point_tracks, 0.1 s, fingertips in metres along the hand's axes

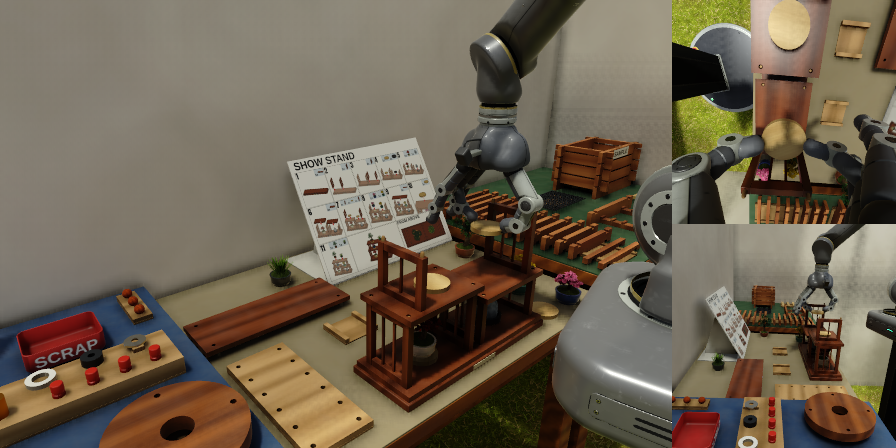R 266 1 857, 3 94 35, -64 -25 73, 47, tips 0 -37 159, 30 99 174, 0 34 161, -30 99 174. Base. Camera 524, -3 -94 -35
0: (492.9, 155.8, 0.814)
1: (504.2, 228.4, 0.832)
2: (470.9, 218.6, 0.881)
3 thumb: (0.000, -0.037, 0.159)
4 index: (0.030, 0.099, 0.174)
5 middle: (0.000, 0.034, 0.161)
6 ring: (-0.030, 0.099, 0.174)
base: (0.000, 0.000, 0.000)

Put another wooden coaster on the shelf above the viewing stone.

0: (491.1, 179.7, 0.821)
1: (497.9, 250.2, 0.844)
2: (472.6, 241.4, 0.883)
3 thumb: (0.000, -0.022, 0.153)
4 index: (0.030, 0.096, 0.175)
5 middle: (0.000, 0.011, 0.151)
6 ring: (-0.030, 0.096, 0.175)
